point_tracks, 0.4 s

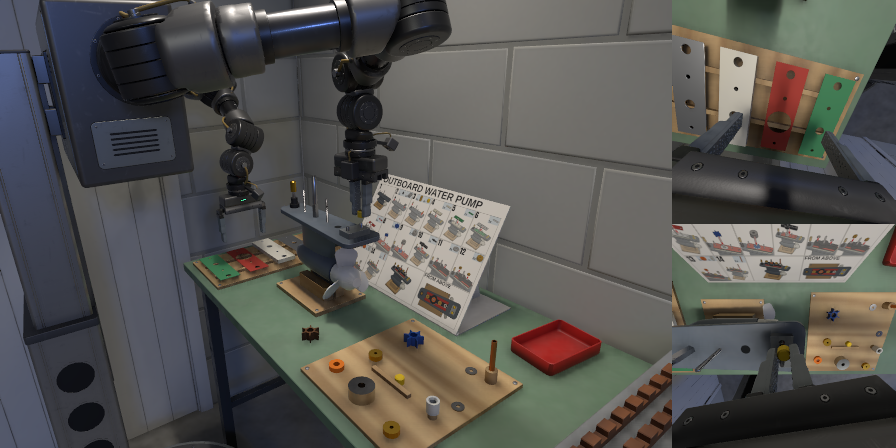R 55 -30 987, 4 94 33, 74 20 -64, 17. L -270 26 1333, 3 94 34, -82 22 -52, 110. Base. Camera 560, -3 -94 -34
0: (359.2, 154.1, 0.948)
1: (353.8, 207.5, 0.999)
2: (367.0, 210.5, 0.975)
10: (238.7, 192.5, 1.293)
11: (221.8, 237.1, 1.299)
12: (263.1, 227.0, 1.368)
base: (0.000, 0.000, 0.000)

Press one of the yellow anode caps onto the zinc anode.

0: (359.1, 158.7, 0.953)
1: (355.3, 211.7, 1.003)
2: (365.3, 214.2, 0.984)
10: (238.8, 192.4, 1.292)
11: (221.9, 237.1, 1.299)
12: (263.2, 226.9, 1.367)
